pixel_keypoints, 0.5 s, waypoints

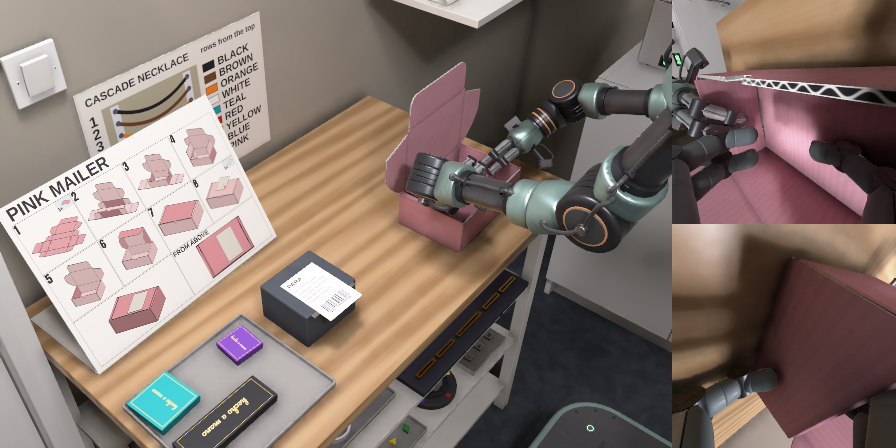R 299 -104 1493, -76 63 14, -15 3 -99, 16, tips 0 -14 122, 12 22 128, -12 15 131. L 255 -57 1421, 41 9 91, -52 84 15, 44, tips 0 31 129, 12 -30 130, -12 -30 131. Base. Camera 927, -1 -76 -65

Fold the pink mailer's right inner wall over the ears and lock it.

R686382509640437500641436511t500508500i500485497m500488491 L609450504617485504636439503t500508502i500500500m500499499 B500500500
